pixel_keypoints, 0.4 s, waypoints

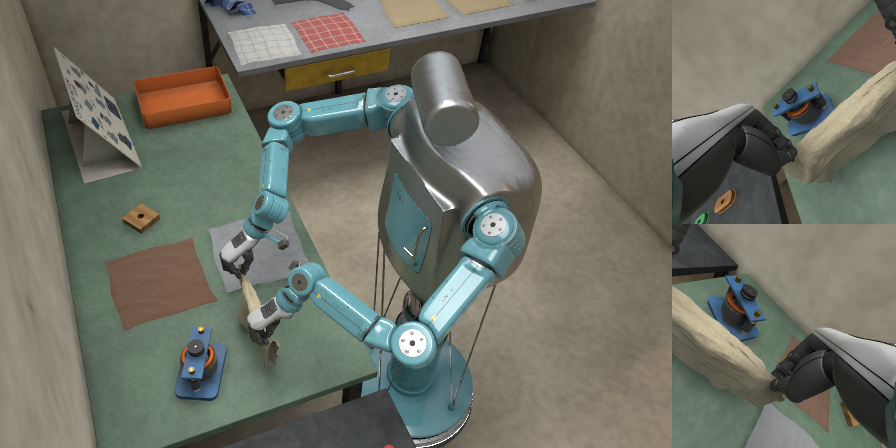R -258 130 1718, -3 68 73, -92 27 -29, 0, tips 16 35 124, 21 47 125, 4 45 123. L -174 274 1588, -3 68 73, 92 -26 29, 0, tips 14 -43 122, 21 -46 124, 4 -47 126. Base. Camera 1512, 3 -68 -73

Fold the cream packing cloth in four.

R407536516413578515406581515t507547471i495468478m501487492 L434631518t508459472i495530479m502518489 B500500500
